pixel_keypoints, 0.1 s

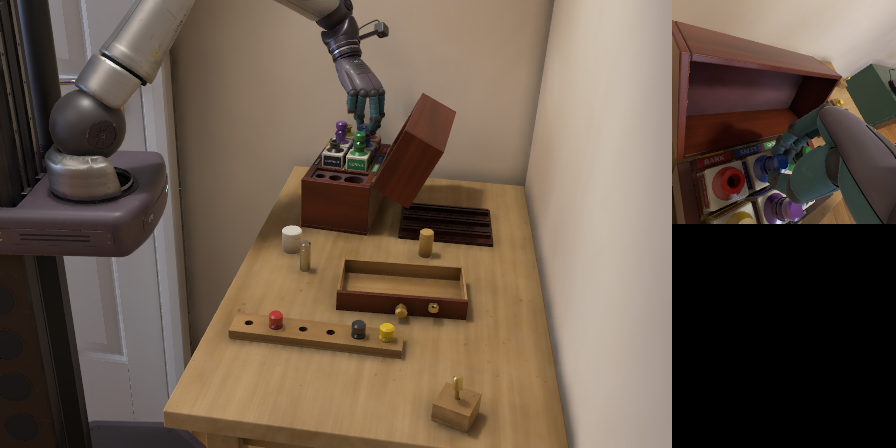R 60 -194 1488, -4 90 43, 53 39 -76, 14, tips 15 29 124, 24 59 126, 7 59 126, -10 43 56, -22 41 51. Base. Camera 667, 3 -89 -45

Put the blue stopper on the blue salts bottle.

R532265500526352497532357504t501508498i499496499m499496499r500500500l501499501 B500500500
